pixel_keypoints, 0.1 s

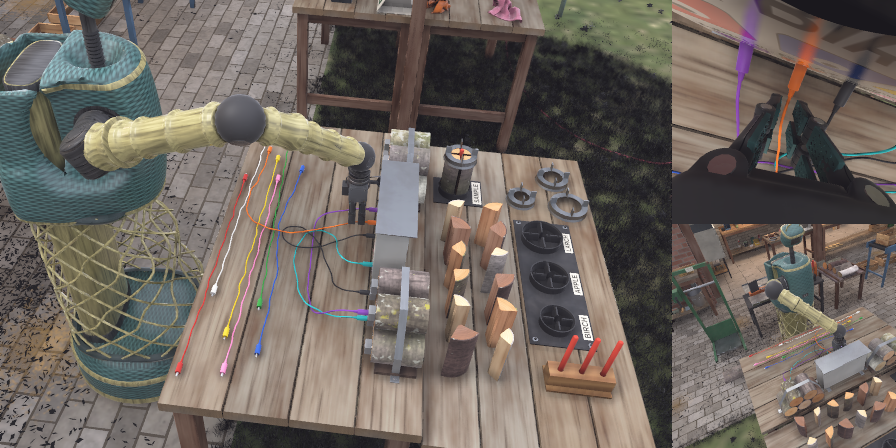R 65 -24 2010, -2 74 68, -7 67 -74, 18. Base. Camera 1405, 5 -73 -68

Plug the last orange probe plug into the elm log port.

R512428497511467497511479497 B500500500
